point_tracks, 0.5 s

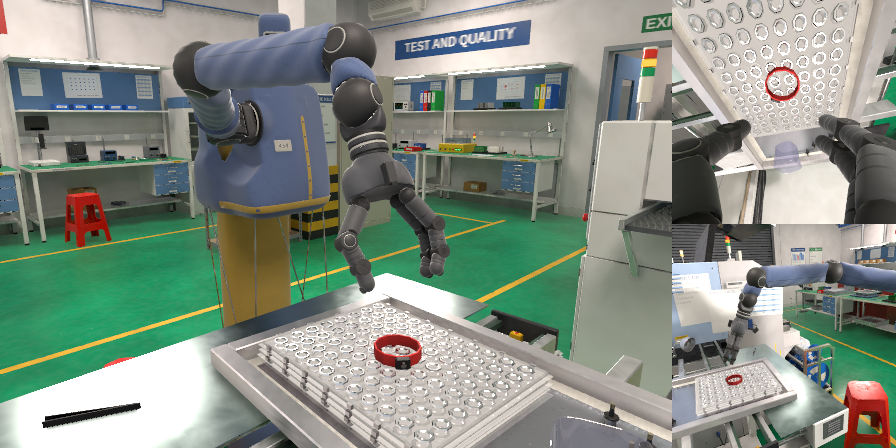R 93 68 684, 23 96 -13, 91 -16 39, 88, tips 0 -56 177, 15 55 178, -15 54 178. Camera 399, 0 -97 -22
0: (378.4, 191.3, 0.699)
1: (365.6, 276.8, 0.663)
2: (428.3, 262.2, 0.705)
3: (0.000, -0.056, 0.177)
4: (0.015, 0.055, 0.178)
5: (-0.015, 0.054, 0.178)

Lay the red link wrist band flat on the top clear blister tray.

done
